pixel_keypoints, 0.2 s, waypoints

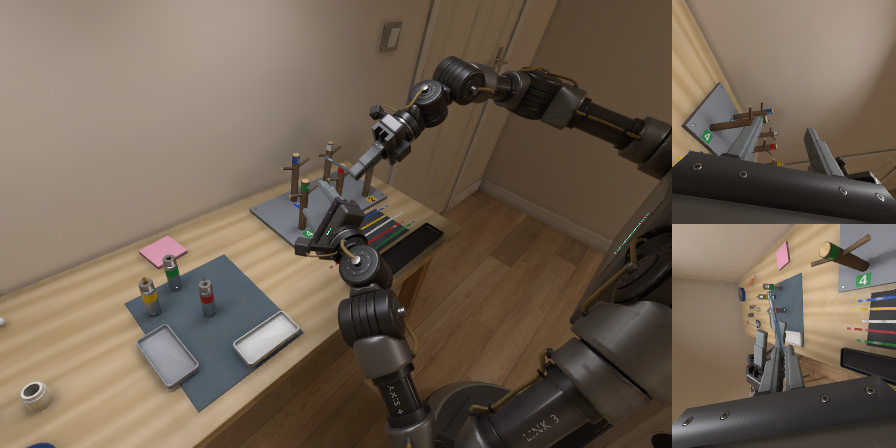R 43 -107 747, -72 69 -3, 22 28 93, 5. L -39 -48 725, -43 -61 66, 46 -78 -43, 58. Camera 636, 12 -77 -63

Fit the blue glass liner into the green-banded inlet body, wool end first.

R559361508519417505521423495 L498519504474448514459498499
